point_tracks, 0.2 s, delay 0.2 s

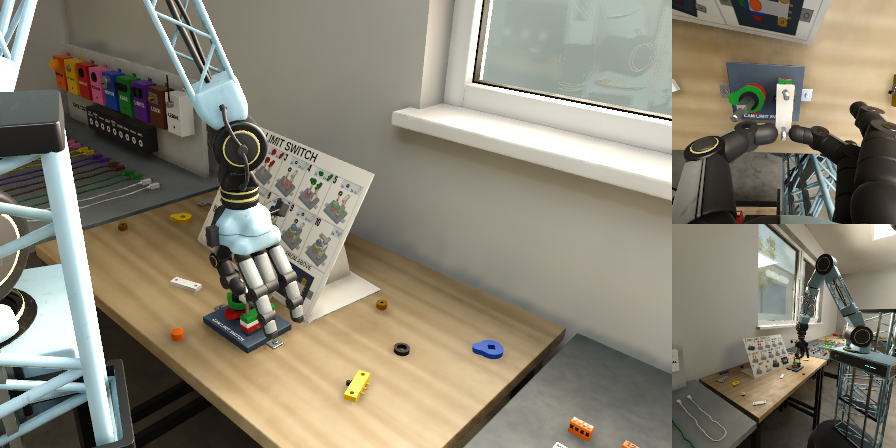R -154 125 1001, -2 91 42, 73 30 -62, 12, tips 0 -20 158, 30 94 176, 0 16 160, -30 99 175. Camera 636, 3 -90 -43
0: (241.3, 233.0, 0.950)
1: (239.1, 292.4, 1.011)
2: (251.0, 299.6, 0.991)
3: (0.000, -0.020, 0.158)
4: (0.030, 0.094, 0.176)
5: (0.000, 0.016, 0.160)
6: (-0.030, 0.099, 0.175)

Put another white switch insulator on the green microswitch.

0: (241.7, 249.0, 0.962)
1: (241.7, 308.1, 1.019)
2: (249.0, 312.6, 1.007)
3: (0.000, -0.018, 0.156)
4: (0.030, 0.095, 0.176)
5: (0.000, 0.012, 0.159)
6: (-0.030, 0.098, 0.175)
